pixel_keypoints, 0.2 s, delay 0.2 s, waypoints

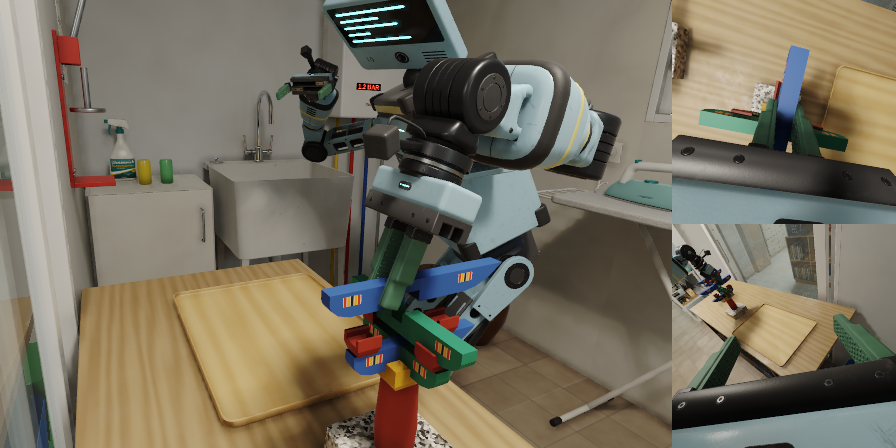R -96 -346 1183, -29 55 -78, -95 -7 30, 110. L 49 68 448, -35 93 8, -48 -25 84, 17. Base. Camera 1179, 4 -96 -27

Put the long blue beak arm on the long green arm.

R478287500 L587446502539606489550618522 B500500500
